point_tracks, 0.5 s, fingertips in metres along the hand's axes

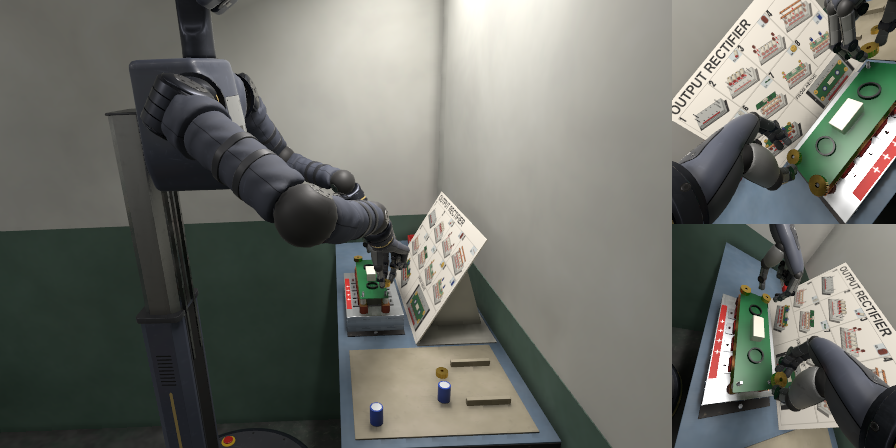R 122 138 1106, 4 95 32, 49 -30 82, 17, tips 15 30 124, 24 61 125, 6 62 125, -10 43 56, -22 42 51. L 120 75 1316, 4 94 33, -94 -7 33, 29, tips 14 -25 124, 24 -69 125, 6 -69 125, -10 -40 66, -22 -39 60. Base. Camera 1475, -4 -95 -32
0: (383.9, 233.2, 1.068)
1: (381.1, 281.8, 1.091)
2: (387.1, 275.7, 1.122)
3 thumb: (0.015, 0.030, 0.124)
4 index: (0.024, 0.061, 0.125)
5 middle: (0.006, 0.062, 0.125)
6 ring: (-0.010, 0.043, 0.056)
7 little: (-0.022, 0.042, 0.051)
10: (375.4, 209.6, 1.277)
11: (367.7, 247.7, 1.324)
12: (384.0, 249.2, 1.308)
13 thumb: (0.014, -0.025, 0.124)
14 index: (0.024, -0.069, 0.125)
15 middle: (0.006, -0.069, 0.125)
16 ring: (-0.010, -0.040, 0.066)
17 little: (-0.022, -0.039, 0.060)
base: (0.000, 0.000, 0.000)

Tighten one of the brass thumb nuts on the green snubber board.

0: (384.4, 236.0, 1.072)
1: (382.5, 283.2, 1.100)
2: (386.1, 279.7, 1.119)
3 thumb: (0.017, 0.046, 0.119)
4 index: (0.022, 0.055, 0.123)
5 middle: (0.006, 0.055, 0.123)
7 little: (-0.021, 0.041, 0.052)
10: (375.0, 209.5, 1.276)
11: (367.5, 247.7, 1.323)
12: (383.8, 249.2, 1.307)
13 thumb: (0.015, -0.025, 0.124)
16 ring: (-0.010, -0.041, 0.067)
17 little: (-0.021, -0.039, 0.060)
